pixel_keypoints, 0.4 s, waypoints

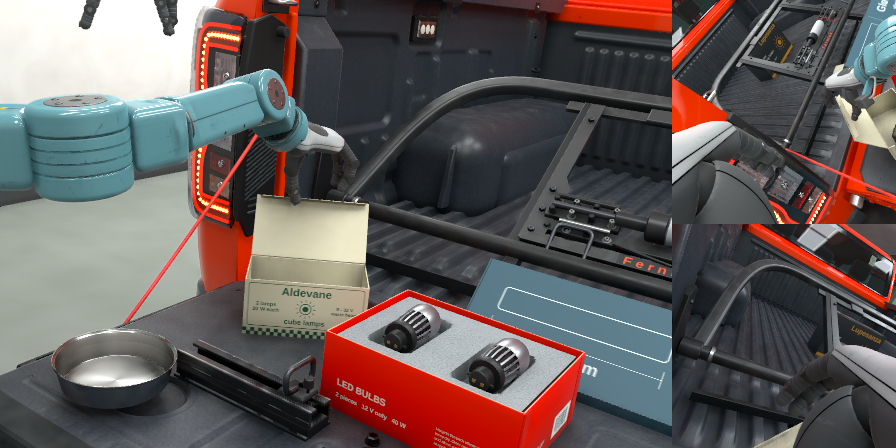R -29 -54 1099, -2 76 65, 83 -35 43, 60, tips 15 10 125, 21 84 126, 4 85 125. L -303 -292 1054, -10 95 30, -92 3 -38, 96, tips 15 12 123, 21 -106 124, 4 -106 125. Camera 1335, 10 -95 -30

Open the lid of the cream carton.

R477332483454450477496429480t500500500i500500500m500500500 L294105500
